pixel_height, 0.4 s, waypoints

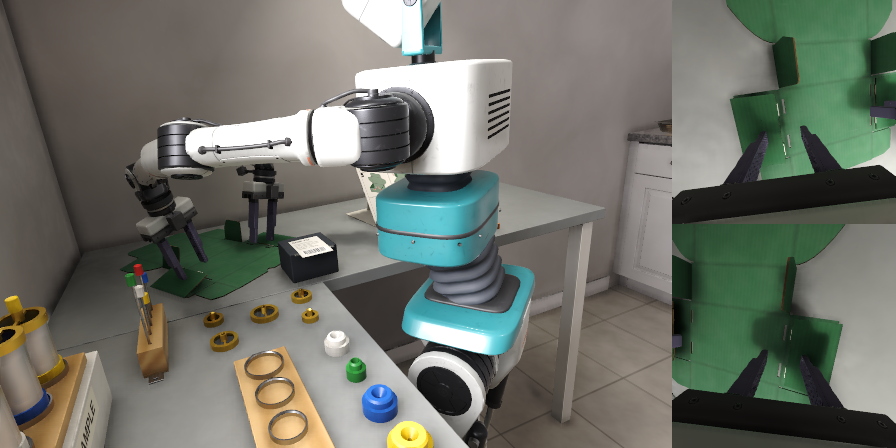R -260 414 1163, -15 97 -20, 54 25 80, 59. L -399 399 953, 15 97 21, 54 -26 80, 60. Base. Camera 441, -3 32 95, 100 9 0

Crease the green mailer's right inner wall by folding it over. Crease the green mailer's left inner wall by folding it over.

R261239019498500500501 L191271025500500500501 B500500500
